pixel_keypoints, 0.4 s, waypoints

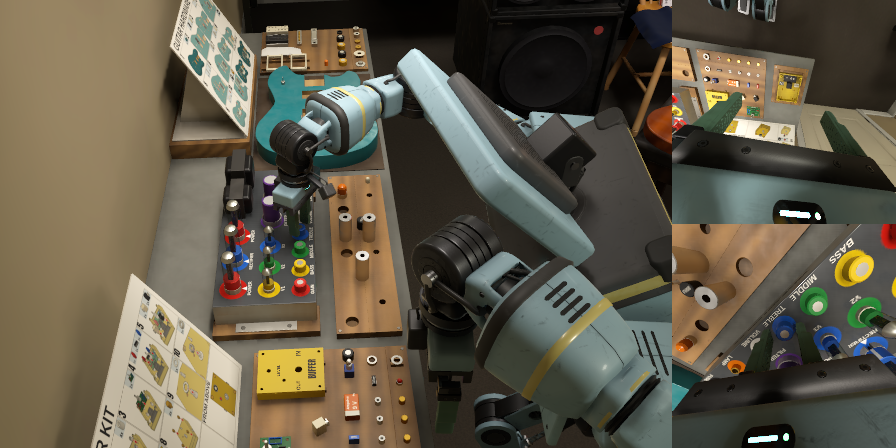R -76 0 1490, 2 74 67, -47 60 -65, 33. L 127 189 861, 2 74 67, -5 67 -74, 110. Base. Camera 1081, -2 -74 -67

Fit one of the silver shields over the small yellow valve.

R481412494489467496476492493 L612635500 B500500500
